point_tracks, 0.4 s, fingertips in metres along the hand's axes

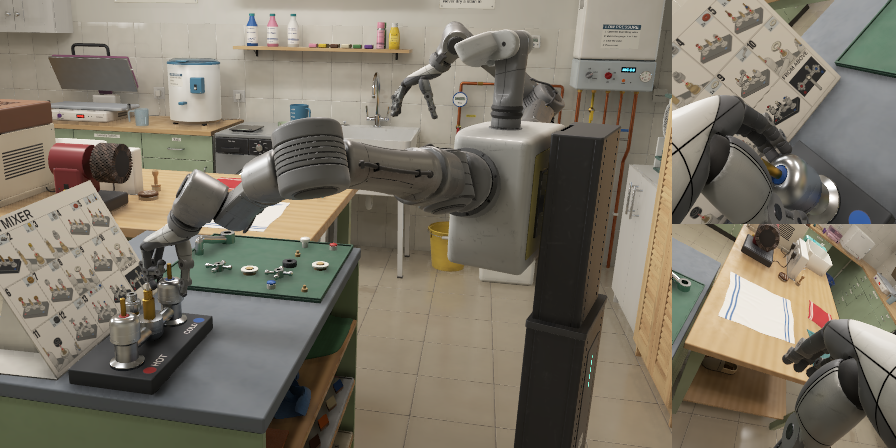R 227 -323 1906, -1 96 28, -86 -16 49, 104, tips 9 -10 133, 25 112 135, 7 113 135, -11 113 131. L -332 122 1310, -2 96 29, 85 16 -50, 58, tips 13 -14 134, 25 -88 135, 7 -88 135, -11 -43 71. Base. Camera 1464, 2 -96 -28
0: (415.0, 70.2, 1.872)
1: (432.7, 114.0, 1.875)
2: (393.9, 110.9, 1.936)
3 thumb: (0.009, -0.010, 0.133)
4 index: (0.025, 0.112, 0.135)
5 middle: (0.007, 0.113, 0.135)
6 ring: (-0.011, 0.113, 0.131)
10: (165.9, 226.6, 1.276)
11: (183.7, 288.0, 1.290)
12: (155.4, 279.8, 1.329)
13 thumb: (0.013, -0.014, 0.134)
14 index: (0.025, -0.088, 0.135)
15 middle: (0.007, -0.088, 0.135)
16 ring: (-0.011, -0.043, 0.071)
base: (0.000, 0.000, 0.000)

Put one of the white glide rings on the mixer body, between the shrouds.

0: (415.1, 70.2, 1.871)
1: (432.8, 114.0, 1.875)
2: (394.0, 110.8, 1.936)
10: (170.5, 203.1, 1.283)
11: (187.7, 264.5, 1.297)
12: (160.3, 256.9, 1.337)
13 thumb: (0.013, -0.015, 0.134)
16 ring: (-0.011, -0.043, 0.072)
